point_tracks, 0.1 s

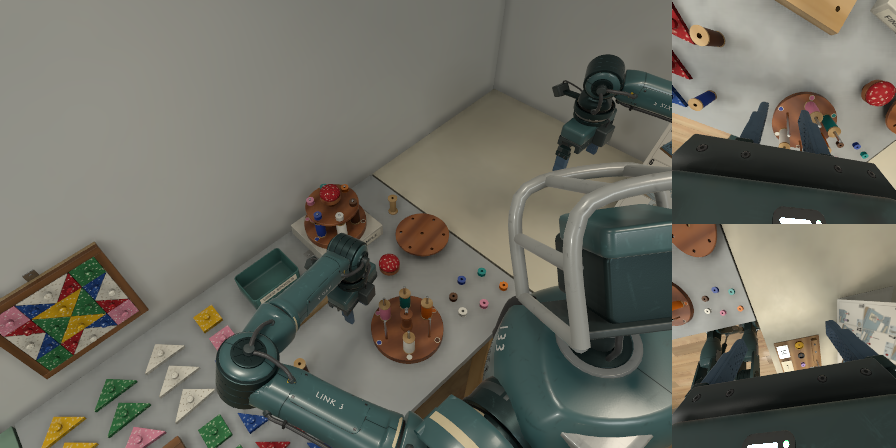R 501 -130 1054, 12 63 77, 77 -55 33, 110. L 44 183 1085, 11 62 77, 57 -68 46, 43. Base. Camera 1089, -12 -63 -77
0: (589.7, 115.6, 0.962)
1: (555.0, 177.2, 1.032)
2: (592.7, 145.7, 1.075)
10: (350.6, 277.9, 0.992)
11: (363.4, 297.1, 1.099)
12: (347.3, 319.0, 1.070)
base: (0.000, 0.000, 0.000)

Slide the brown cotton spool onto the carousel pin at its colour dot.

0: (589.6, 115.7, 0.962)
1: (554.9, 177.3, 1.032)
2: (592.6, 145.7, 1.075)
10: (326.4, 292.7, 0.977)
11: (341.7, 311.1, 1.084)
12: (324.7, 333.6, 1.055)
